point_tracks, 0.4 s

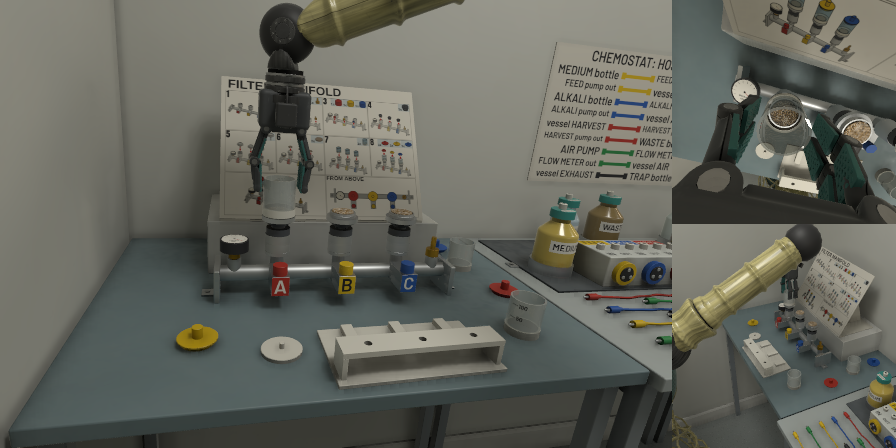R -95 -74 731, -9 95 30, 97 2 23, 64. Camera 362, 8 -95 -29
0: (283.0, 107.1, 0.696)
1: (254.3, 178.4, 0.722)
2: (303.4, 180.5, 0.741)

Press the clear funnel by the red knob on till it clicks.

0: (283.4, 87.1, 0.686)
1: (254.6, 160.3, 0.712)
2: (304.4, 162.7, 0.730)
